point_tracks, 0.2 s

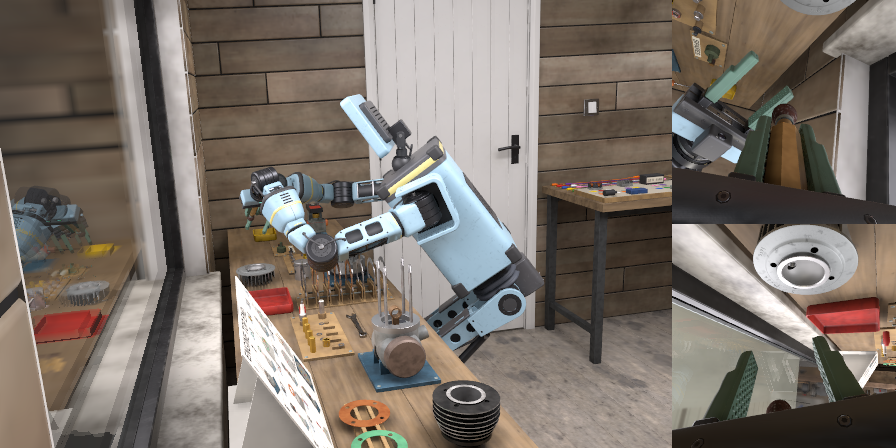R -284 15 2188, -27 78 -56, 96 26 -10, 52. L -288 -41 2115, -31 48 82, -90 14 -41, 25. Base. Camera 672, -6 -97 -23
0: (266.5, 201.5, 2.256)
1: (245.8, 224.5, 2.192)
2: (265.0, 229.7, 2.184)
10: (258.5, 193.0, 2.016)
11: (245.2, 211.9, 2.106)
12: (257.6, 210.2, 2.124)
base: (0.000, 0.000, 0.000)

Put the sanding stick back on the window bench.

0: (264.1, 191.0, 2.246)
1: (244.5, 214.2, 2.179)
2: (264.0, 220.4, 2.182)
10: (258.1, 193.8, 2.017)
11: (248.4, 212.2, 2.112)
12: (254.1, 211.4, 2.121)
